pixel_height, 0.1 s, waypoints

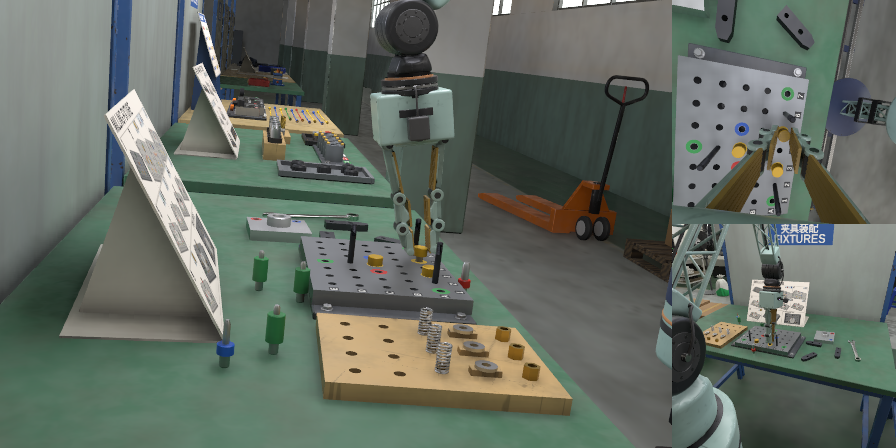R 168 290 1271, 19 98 2, 98 -19 10, 23. Camera 351, 2 22 98, 99 -10 0

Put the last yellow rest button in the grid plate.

R418241055501500501495
